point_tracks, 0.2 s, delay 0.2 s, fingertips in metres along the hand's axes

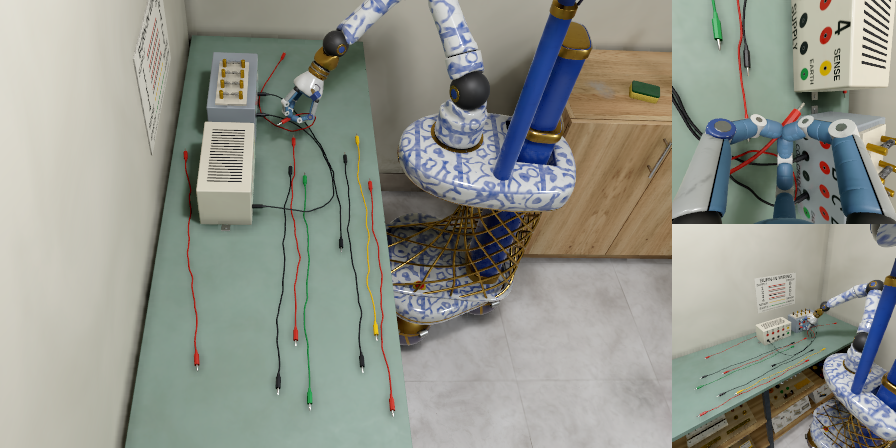R -137 -310 1940, -54 77 34, -81 -59 3, 1, tips 0 -10 133, 6 3 130, -8 6 133. Base. Camera 1397, 7 -65 -76
0: (310.0, 82.5, 1.899)
1: (291.1, 119.1, 1.939)
2: (285.2, 114.9, 1.940)
3 thumb: (0.000, -0.010, 0.133)
4 index: (0.006, 0.003, 0.130)
5 middle: (-0.008, 0.006, 0.133)
base: (0.000, 0.000, 0.000)

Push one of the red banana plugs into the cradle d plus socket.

0: (313.7, 69.4, 1.945)
1: (290.1, 100.7, 1.993)
2: (286.0, 95.9, 1.997)
3 thumb: (0.000, -0.004, 0.129)
4 index: (0.001, 0.001, 0.127)
5 middle: (0.000, 0.000, 0.127)
